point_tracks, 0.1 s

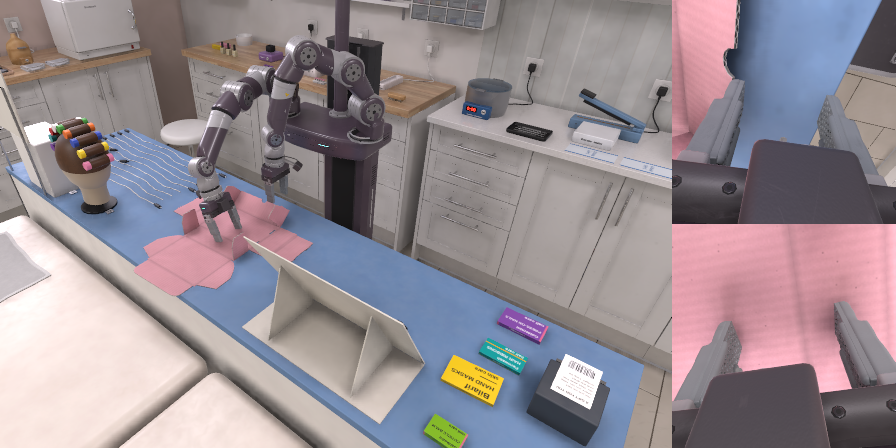R -351 25 1438, 27 89 38, -56 46 -69, 78. L -207 -104 1566, -1 82 57, 55 -47 69, 62. Base. Camera 860, 2 -82 -57
0: (213.2, 197.3, 1.393)
1: (237.6, 223.8, 1.472)
2: (215.8, 238.1, 1.404)
10: (274.1, 163.3, 1.497)
11: (283.7, 188.9, 1.594)
12: (268.9, 198.7, 1.538)
base: (0.000, 0.000, 0.000)

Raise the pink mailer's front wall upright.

0: (212.8, 198.0, 1.391)
1: (237.4, 224.4, 1.471)
2: (215.5, 238.9, 1.403)
10: (275.4, 165.8, 1.508)
11: (285.1, 191.0, 1.606)
12: (270.1, 201.1, 1.548)
